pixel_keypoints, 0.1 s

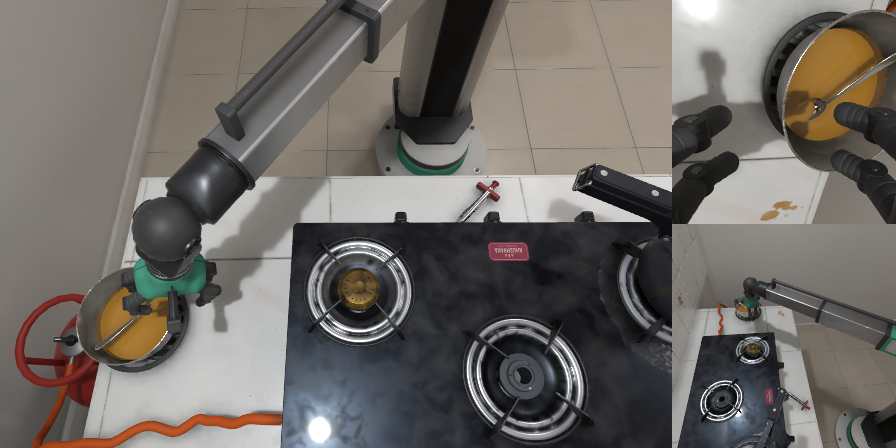R -266 116 680, -31 45 84, -92 9 -38, 66, tips 18 -41 142, 18 40 142, -18 41 142, -18 -41 143. Camera 785, -4 -39 -92

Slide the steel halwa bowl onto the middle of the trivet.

R331562483363595487303608485t500501500i500500500m500500500r500501500
